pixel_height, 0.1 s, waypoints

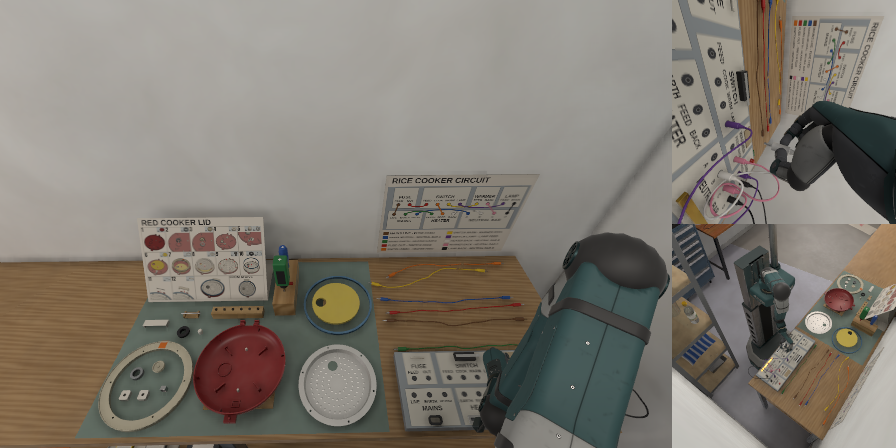R 443 796 343, 76 63 16, -16 -6 99, 1, tips 18 34 107, 19 55 109, 7 45 63. Base. Camera 940, 0 66 75, 100 0 0

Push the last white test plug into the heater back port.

R509374128495496493499t501511494i502490493m500499500 B500500500
